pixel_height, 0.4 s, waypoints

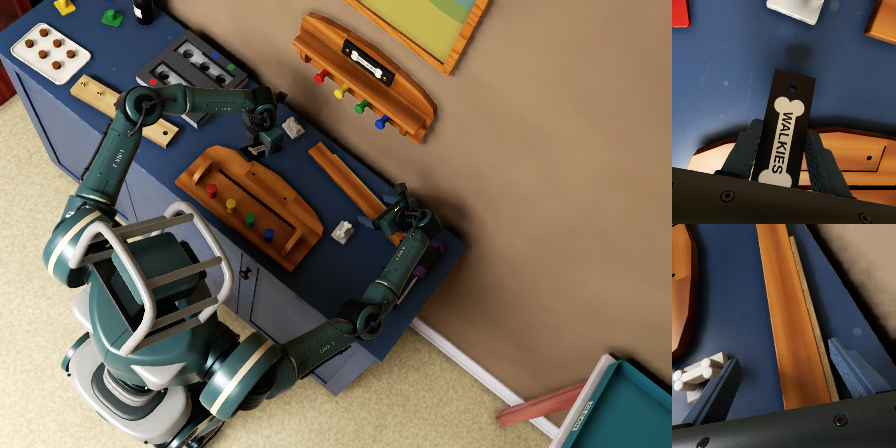R 363 1627 732, -46 74 49, 74 0 68, 87. L 53 1603 885, 6 100 -3, 69 -6 -72, 42. Base. Camera 1671, 14 91 38, 99 -16 0

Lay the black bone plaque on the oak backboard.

R374208045 L264153071511451513490 B500500500
